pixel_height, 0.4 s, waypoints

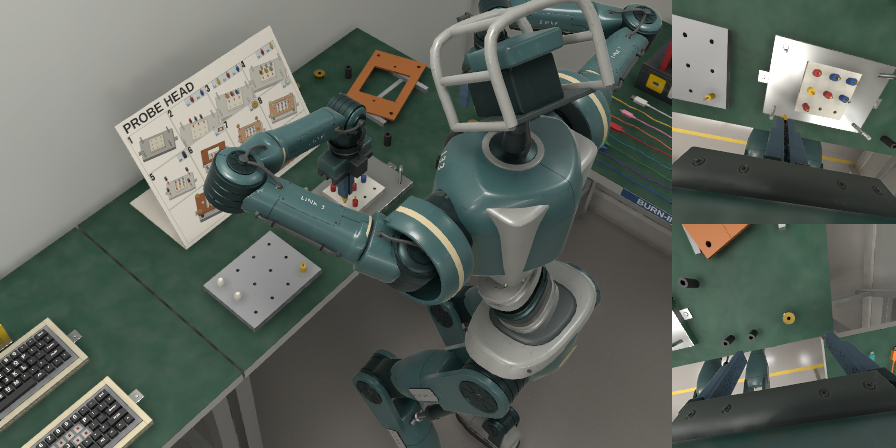R 315 1217 1356, -1 100 0, 68 0 73, 110. L 10 1234 1072, 0 100 -1, 68 1 74, 3. Base. Camera 1357, -1 78 62, 100 1 0

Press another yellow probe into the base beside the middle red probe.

R480087140500500500500 L364178094501500500497 B500500500
